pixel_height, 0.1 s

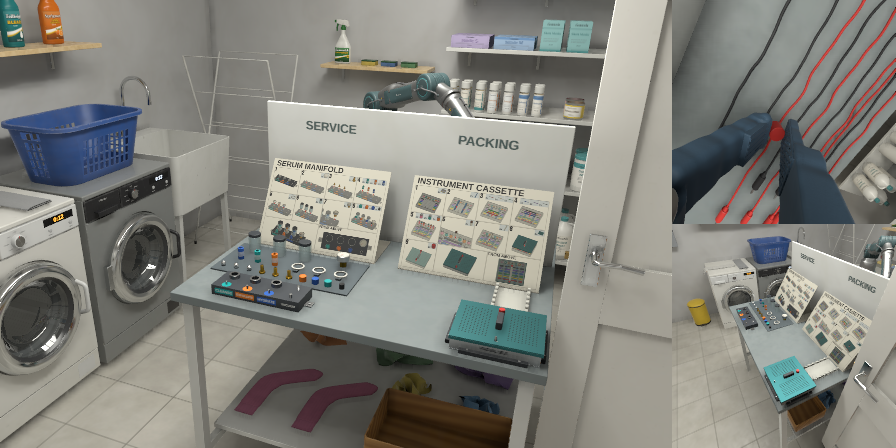R 548 738 2041, 4 98 21, 9 -21 97, 15. Base. Camera 786, 1 37 93, 100 -2 0

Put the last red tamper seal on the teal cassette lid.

R467199066497500501497 B500500500
